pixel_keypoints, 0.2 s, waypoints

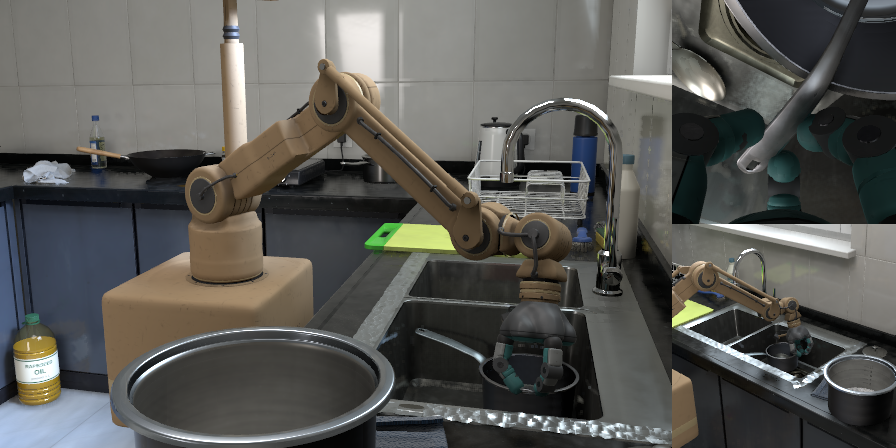R 293 236 1069, -10 98 -15, 95 5 -30, 23, tips 0 -25 118, 18 10 116, -17 10 116. Camera 569, -2 -98 -21

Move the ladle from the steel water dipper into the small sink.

R701616500686735498705738502t500506497i498499499m501499499
